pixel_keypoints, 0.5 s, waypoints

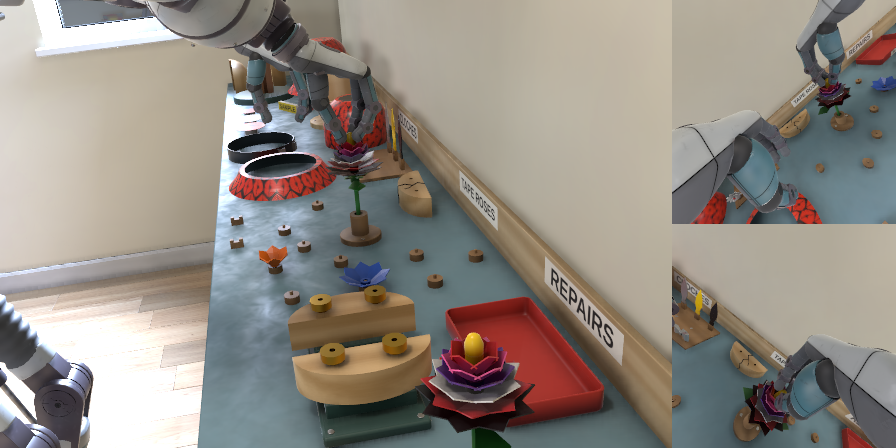R 19 -159 1114, 17 90 41, 95 -26 19, 5, tips 21 46 154, 34 71 155, 9 71 154. L -105 -222 1308, 10 91 40, -99 5 14, 47, tips 21 -24 153, 34 -92 155, 9 -92 155. Base. Camera 503, -10 -91 -40

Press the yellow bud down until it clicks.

R498255500504362500516358499t501505498i500497499m500497499 L438242500430335500463331500t500500500 B500500500
